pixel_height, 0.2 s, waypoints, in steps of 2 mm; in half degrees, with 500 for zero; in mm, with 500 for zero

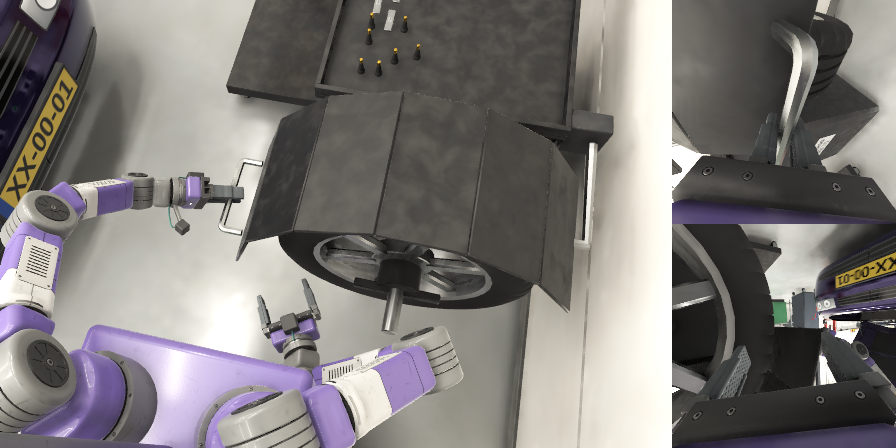R -143 1243 341, -29 28 91, -94 10 -33, 94. L -260 1232 579, 90 41 14, -43 90 10, 20. Camera 1997, -2 93 38, 100 2 0

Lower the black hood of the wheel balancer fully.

R283293377500500500500 L238196376499499502480
